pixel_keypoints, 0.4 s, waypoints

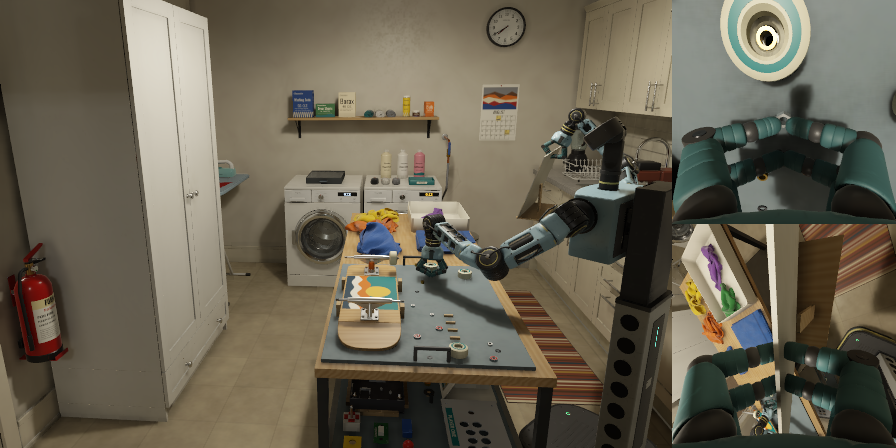R 983 -299 2293, -36 81 46, 76 54 -35, 0, tips 19 -7 107, 19 5 107, -19 6 108, -19 -7 108. L 374 210 1954, 0 96 26, 96 8 -28, 3, tips 19 9 109, 19 -10 109, -19 -6 108, -19 6 108. Base. Camera 738, -1 -96 -26

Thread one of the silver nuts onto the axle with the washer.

R725367500709400500713404500t500509491i500487490m500486489r500516482 L600528493594570497591569495t500495497i500509494m500506496r500494496 B500500500
